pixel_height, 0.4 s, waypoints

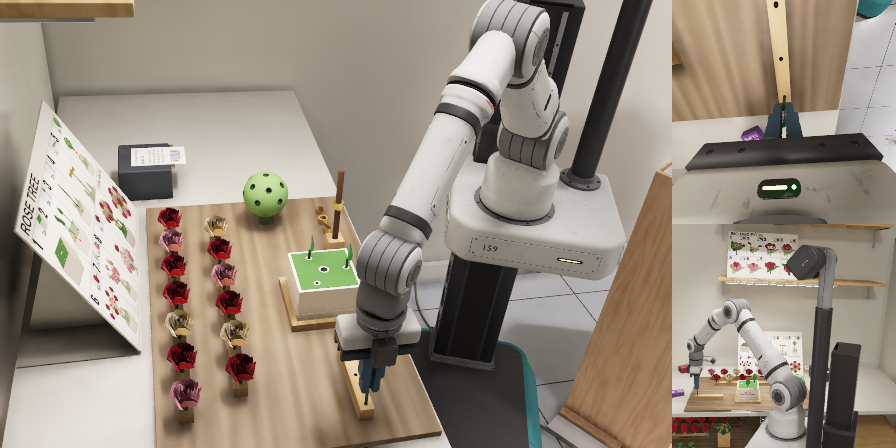R 112 782 724, -1 100 -1, 97 1 23, 5. Base. Camera 870, 5 57 82, 100 -8 0

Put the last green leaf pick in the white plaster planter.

R370373105500500500495 B500500500
